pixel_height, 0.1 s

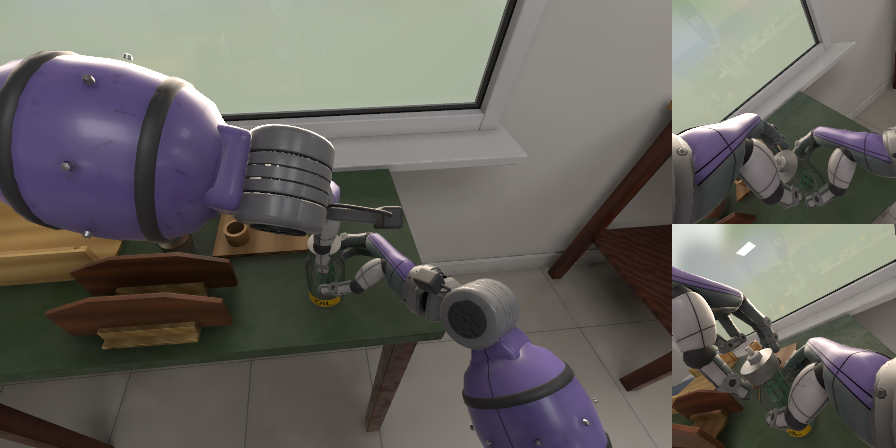R -13 410 293, -89 45 4, 4 -1 100, 53, tips 15 12 124, 20 80 126, 4 81 125, -12 78 121. L -16 350 292, 1 100 0, -4 0 -100, 55, tips 15 -11 124, 23 -82 125, 6 -82 125, -10 -40 66. Base. Camera 483, 0 73 69, 100 0 0

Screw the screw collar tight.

R327269070499500500485t502542488i499476495m500487497r501494499 L323244132500445501501t500501500i500500500m500500500r500500500 B500500500
